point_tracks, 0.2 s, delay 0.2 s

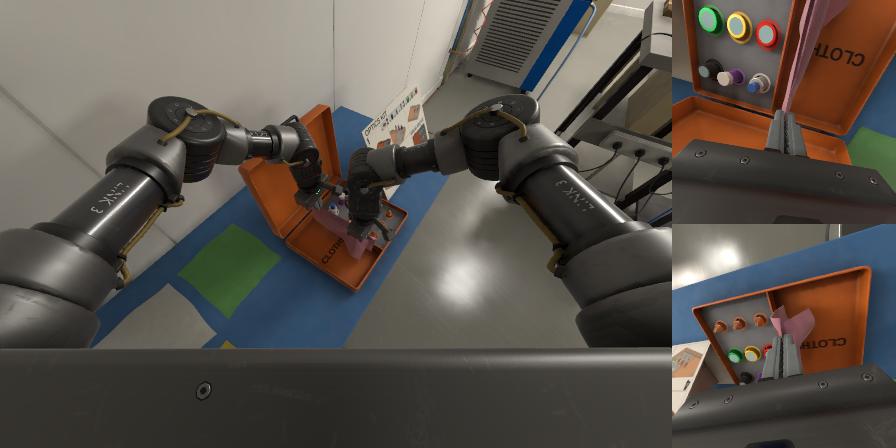R 89 29 770, 10 42 90, -57 77 -29, 2. L -61 -61 828, 10 42 90, -57 77 -29, 3. Base. Head 0 57. Camera 800, 0 -54 -84
0: (364.0, 214.9, 0.661)
1: (365.9, 229.5, 0.773)
2: (362.0, 235.1, 0.767)
10: (309.7, 184.4, 0.719)
11: (314.6, 207.2, 0.824)
12: (318.6, 202.0, 0.831)
base: (0.000, 0.000, 0.000)
head: (-0.002, 1.000)

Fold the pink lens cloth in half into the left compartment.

0: (366.6, 219.9, 0.673)
1: (368.8, 232.5, 0.786)
2: (365.2, 237.9, 0.780)
10: (312.8, 189.8, 0.731)
11: (318.2, 210.2, 0.838)
12: (321.9, 205.4, 0.843)
